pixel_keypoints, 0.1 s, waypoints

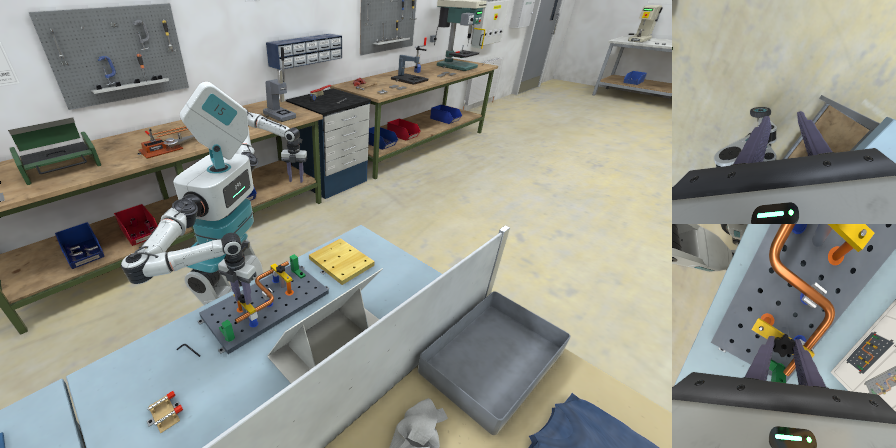R -350 282 1430, 2 83 56, 91 22 -35, 35. L -220 -245 2096, 2 83 56, 99 7 -13, 50. Base. Camera 1147, -2 -83 -56

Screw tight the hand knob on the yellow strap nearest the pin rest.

R402574500407604506408616494 L458403500466433500453432500 B500500500
